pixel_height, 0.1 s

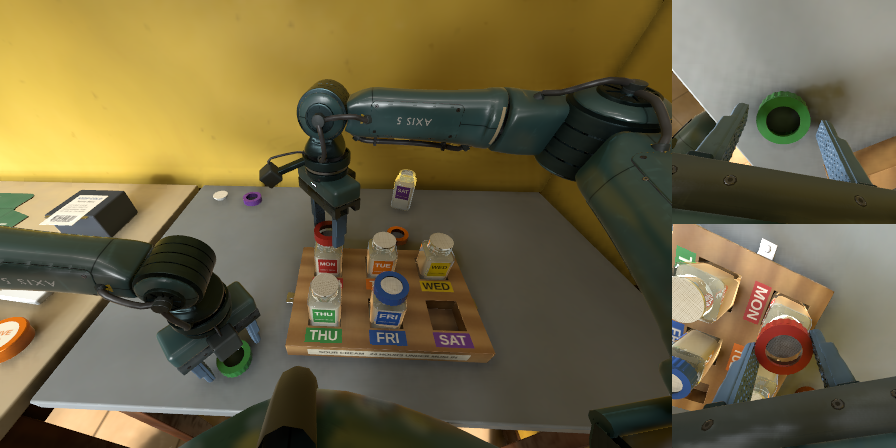R -14 309 336, 0 100 -1, -57 1 82, 52. L -166 418 165, -1 100 1, 69 0 72, 70. Base. Head -8 41. Camera 444, 0 66 75, 100 0 0

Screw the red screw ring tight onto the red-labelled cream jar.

R328231131501480500490 L233355013500500500500 B500500500
